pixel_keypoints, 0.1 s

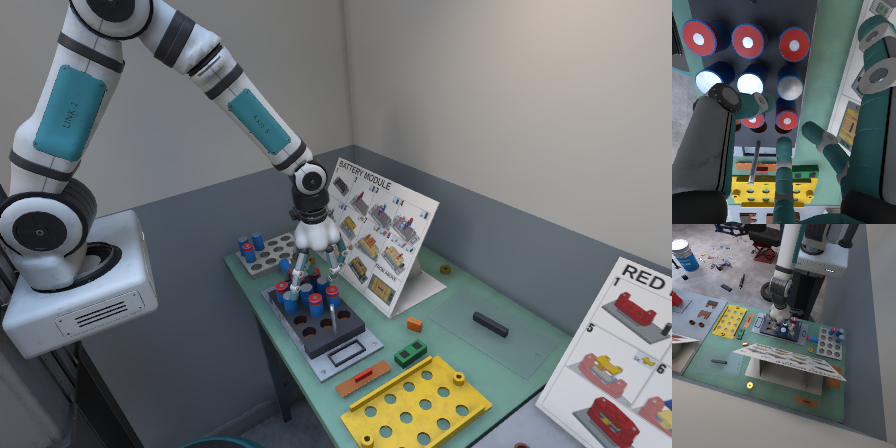R -31 113 890, 11 85 52, 94 8 -33, 40, tips 0 -29 146, 95 -31 142, 17 22 146, -16 23 146, -96 -31 142. Base. Camera 656, -10 -87 -49

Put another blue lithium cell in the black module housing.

R464487529459548527484553526t500498500i514496490m502503500r498502500l489497492 B500500500
